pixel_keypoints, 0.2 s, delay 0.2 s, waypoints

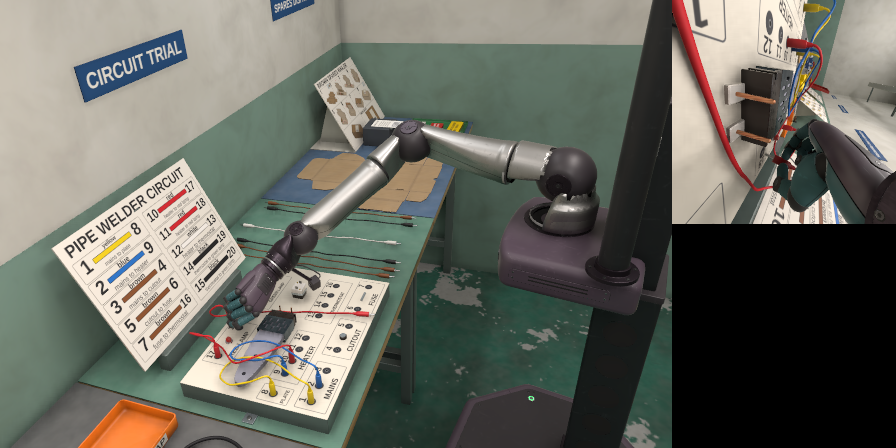R -235 204 1161, -80 52 30, 0 49 -87, 0, tips 18 35 106, 19 55 108, 7 44 64, -10 42 58, -22 42 52. Base. Camera 1591, -7 -86 -50

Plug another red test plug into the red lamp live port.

R436602504t500504498i501497498m500500500r500500501l501499500 B500501500
